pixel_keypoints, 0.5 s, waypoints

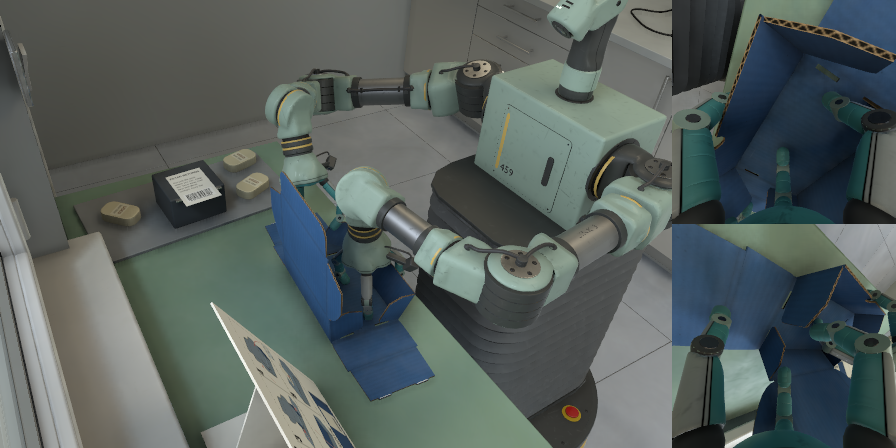R -44 9 1213, 18 96 19, 36 11 -92, 88, tips 0 -74 151, 35 20 142, -35 21 142. L 62 123 1151, 8 74 67, -6 68 -73, 93, tips 0 55 146, 48 -27 146, -45 -28 145. Base. Camera 839, 4 -78 -63

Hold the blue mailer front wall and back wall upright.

R454400480454486486477496483t500489495i500500500m501499500 L523540503531642505532568505i500500500m496501502 B500500500
